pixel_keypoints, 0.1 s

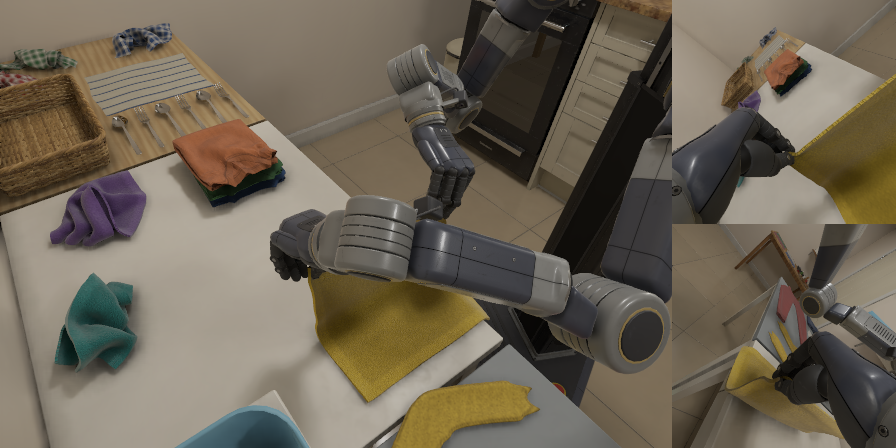R 177 -23 729, -12 91 40, 54 39 -74, 0, tips 13 41 124, 22 50 126, 4 49 126, -13 48 122, -28 49 109. L -32 63 616, -10 64 76, 53 69 -50, 0, tips 15 -43 125, 22 -54 127, 3 -49 125, -12 -47 121, -28 -49 109. Base. Camera 1415, 0 -70 -71

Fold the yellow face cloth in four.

R615375518595476516603482516t509544472i496474486m502485491r500499500l500500500 L479482520477572516470558516t507455471i497529485m502511493l500500500 B500500500
